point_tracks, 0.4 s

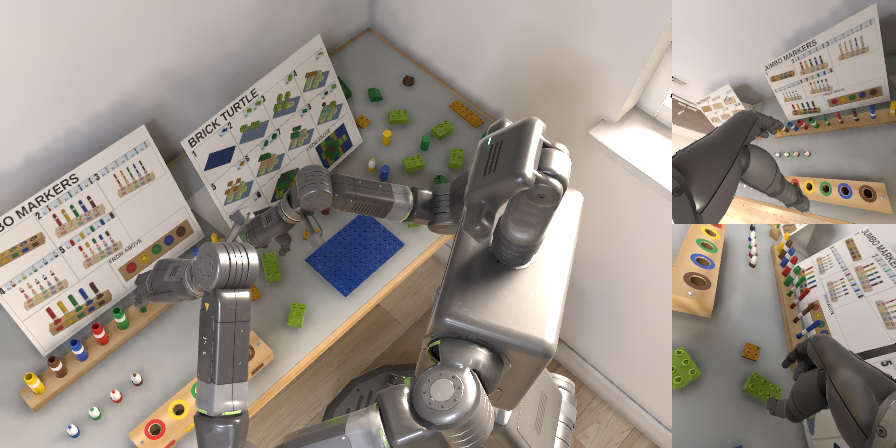R -146 65 1592, -3 53 85, -97 18 -15, 31, tips 15 15 124, 15 78 125, 6 44 74, -10 40 66, -22 39 59. L -254 122 1236, -3 53 85, 95 29 -14, 96, tips 15 12 123, 21 -106 124, 4 -106 125, -13 -107 122, -28 -104 102. Base. Camera 1455, 4 -53 -85
0: (263.8, 223.6, 1.490)
1: (278.2, 251.1, 1.596)
2: (254.9, 255.5, 1.588)
3: (0.015, 0.015, 0.124)
4: (0.015, 0.078, 0.125)
5: (0.006, 0.044, 0.074)
6: (-0.010, 0.040, 0.066)
7: (-0.022, 0.039, 0.059)
10: (171.0, 260.9, 1.135)
11: (214.3, 306.7, 1.228)
12: (150.1, 285.9, 1.245)
13: (0.015, 0.012, 0.123)
14: (0.021, -0.106, 0.124)
15: (0.004, -0.106, 0.125)
16: (-0.013, -0.107, 0.122)
17: (-0.028, -0.104, 0.102)
base: (0.000, 0.000, 0.000)

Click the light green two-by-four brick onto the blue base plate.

0: (264.6, 224.9, 1.494)
1: (278.5, 252.4, 1.599)
2: (255.2, 256.8, 1.591)
7: (-0.021, 0.039, 0.059)
10: (171.0, 260.7, 1.135)
11: (214.2, 306.7, 1.228)
12: (150.0, 285.8, 1.245)
